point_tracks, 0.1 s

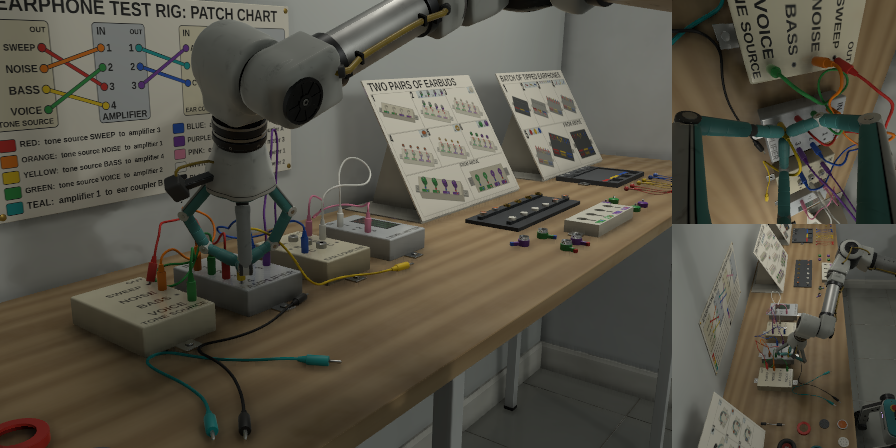R -121 71 861, -8 81 59, -19 -59 78, 5, tips 0 -7 164, 9 6 165, -9 5 166. Base. Camera 318, 0 -97 -25
0: (239.2, 201.4, 0.790)
1: (240.5, 285.6, 0.851)
2: (239.0, 272.6, 0.871)
3: (0.000, -0.007, 0.164)
4: (0.009, 0.006, 0.165)
5: (-0.009, 0.005, 0.166)
base: (0.000, 0.000, 0.000)

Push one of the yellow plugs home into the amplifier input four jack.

0: (240.2, 213.5, 0.793)
1: (241.6, 295.3, 0.855)
2: (240.3, 284.8, 0.871)
3: (0.000, 0.000, 0.160)
4: (-0.004, -0.002, 0.158)
5: (0.005, -0.003, 0.157)
